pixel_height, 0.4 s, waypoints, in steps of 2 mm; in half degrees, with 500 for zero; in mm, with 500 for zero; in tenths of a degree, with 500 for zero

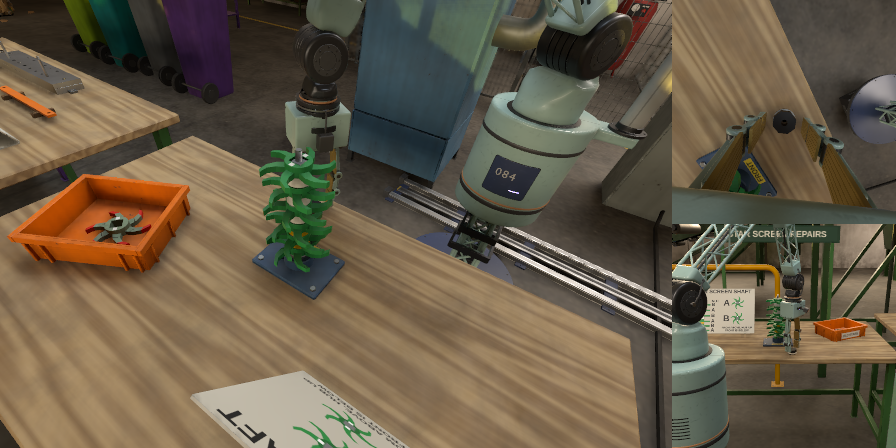R -17 494 628, 0 100 0, 93 0 37, 71. Base. Camera 1320, 5 68 74, 100 -8 0

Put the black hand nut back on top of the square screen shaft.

R313201408500499500500 B500501500
